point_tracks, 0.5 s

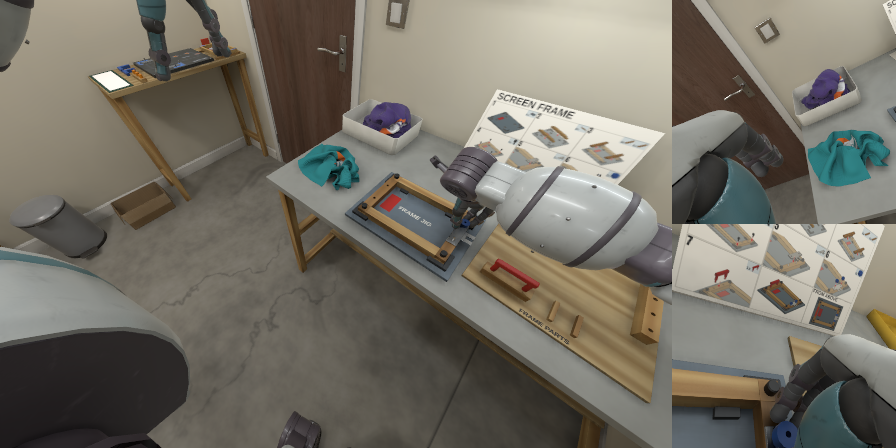R 375 -7 690, 0 63 78, 95 -25 19, 25, tips 22 35 153, 34 81 154, 9 81 154. L -270 -317 449, 0 62 79, -46 70 -55, 119, tips 21 13 152, 30 -130 154, 6 -130 154. Base. Camera 601, 0 -62 -79
0: (483.0, 190.5, 0.597)
1: (456.6, 222.5, 0.686)
2: (469.6, 218.8, 0.694)
3: (0.022, 0.035, 0.153)
4: (0.034, 0.081, 0.154)
5: (0.009, 0.081, 0.154)
10: (155.4, -37.3, 0.354)
11: (161.7, 68.7, 0.410)
12: (219.8, 46.0, 0.487)
13: (0.021, 0.013, 0.152)
14: (0.030, -0.130, 0.154)
15: (0.006, -0.130, 0.154)
base: (0.000, 0.000, 0.000)

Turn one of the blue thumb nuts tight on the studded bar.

0: (485.6, 190.6, 0.592)
1: (466.1, 226.7, 0.672)
2: (464.1, 214.8, 0.700)
5: (0.009, 0.082, 0.155)
10: (154.9, -38.2, 0.353)
11: (161.2, 68.4, 0.409)
12: (219.6, 45.6, 0.485)
